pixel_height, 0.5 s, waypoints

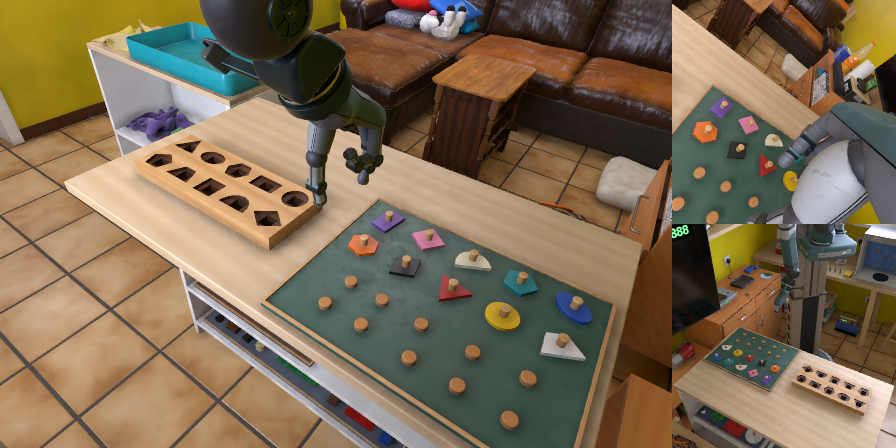R 24 280 407, 0 100 0, 74 0 67, 35, tips 15 10 124, 15 77 125, 6 43 74. Base. Camera 559, 3 64 77, 100 -5 0

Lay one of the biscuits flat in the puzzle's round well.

R358136293500487500484t500512500i500495500m500500501 B500500500
